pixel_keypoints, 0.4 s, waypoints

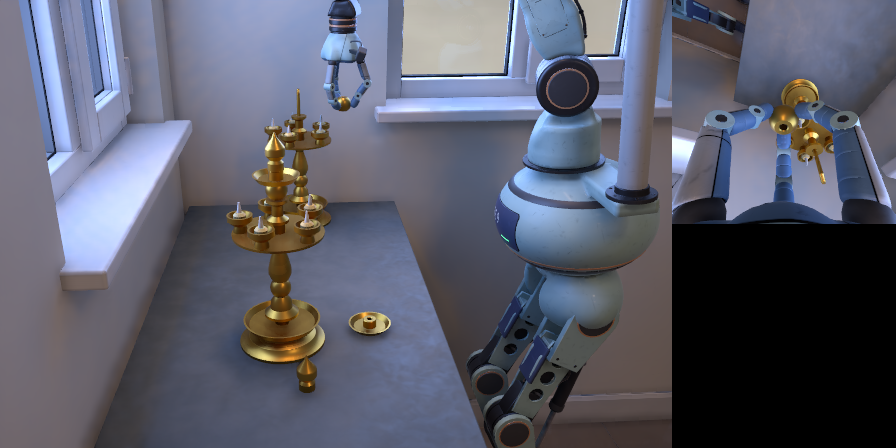R 16 -272 1494, 1 92 39, -100 -3 9, 30, tips 0 -23 146, 20 11 146, -21 12 146. Base. Camera 648, -1 -92 -39

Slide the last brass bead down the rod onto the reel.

R488200540496281538482280540t500512495i484491492m516491493
